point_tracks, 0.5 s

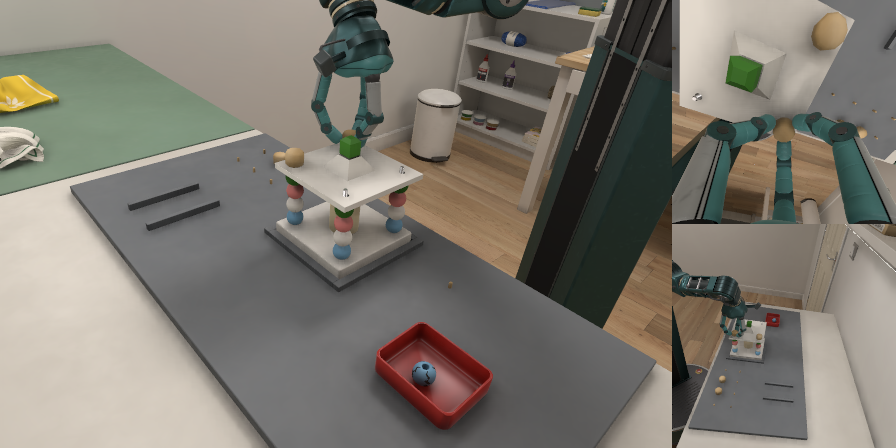R 22 -134 693, -5 83 55, -54 -49 69, 24, tips 0 -20 153, 17 10 153, -18 11 153. Base. Camera 429, 5 -83 -56
0: (355.9, 47.8, 0.627)
1: (358.2, 137.6, 0.678)
2: (341.6, 126.9, 0.709)
3: (0.000, -0.020, 0.153)
4: (0.017, 0.010, 0.153)
5: (-0.018, 0.011, 0.153)
base: (0.000, 0.000, 0.000)

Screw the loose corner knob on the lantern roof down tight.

0: (356.1, 48.7, 0.627)
1: (350.2, 136.2, 0.684)
2: (349.3, 129.2, 0.705)
3: (0.000, -0.010, 0.148)
4: (0.004, 0.002, 0.146)
5: (-0.003, 0.002, 0.145)
